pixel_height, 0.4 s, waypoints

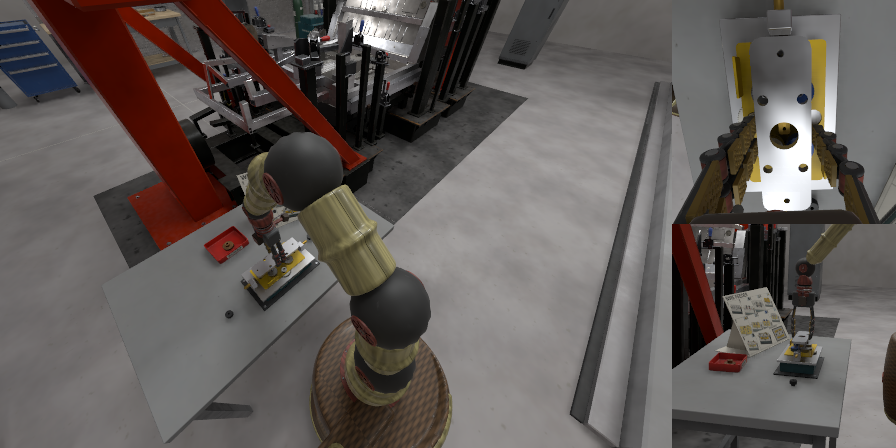R -237 779 480, 0 100 -1, -72 0 70, 58. Base. Camera 923, 0 77 63, 100 0 0

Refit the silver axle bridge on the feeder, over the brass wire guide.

R274254144500500500492
